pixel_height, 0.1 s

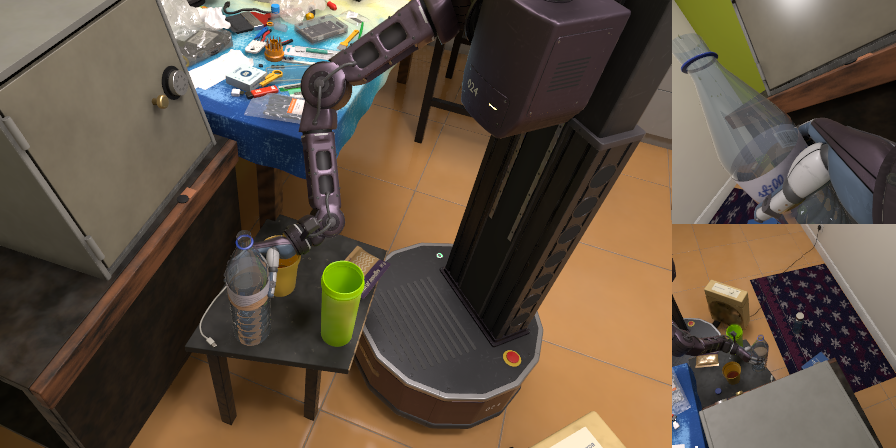R -113 839 607, -29 36 -88, -95 -1 31, 75, tips 11 -6 104, 17 82 105, 4 82 105, -10 83 102, -23 80 90. Camera 1041, 5 73 68, 100 -6 0

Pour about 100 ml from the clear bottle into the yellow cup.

R248284202500500500485t501516503i500492501m500489499r500498500l500500500
